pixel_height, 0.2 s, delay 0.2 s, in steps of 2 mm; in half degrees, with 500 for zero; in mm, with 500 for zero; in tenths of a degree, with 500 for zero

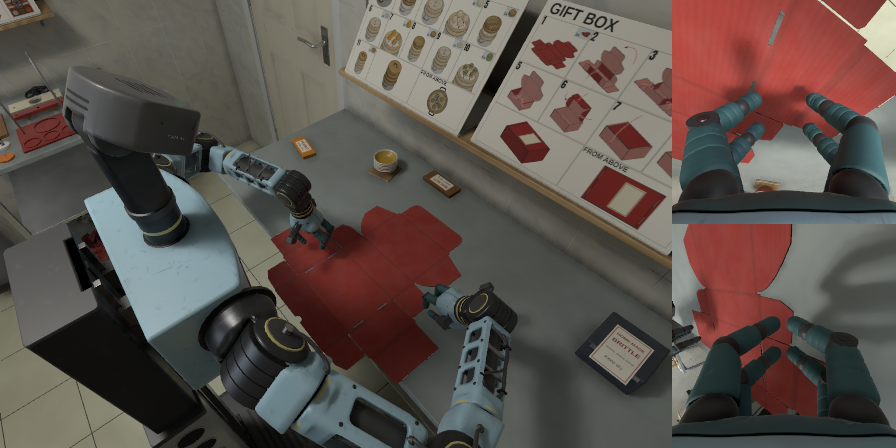R 186 843 477, -27 79 55, 51 61 -61, 5, tips 19 -11 131, 19 10 131, -19 10 131, -19 -11 131. L -110 846 702, 13 98 13, -90 7 42, 43, tips 18 29 131, 19 -30 131, -19 -29 131, -19 29 131. Base. Camera 1703, -5 75 66, 100 6 0

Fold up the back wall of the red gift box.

R440303434529494536499t500501501m500500501r500500500 L319267427485441505501t500500500i500500500m500500499r500500500 B500500500
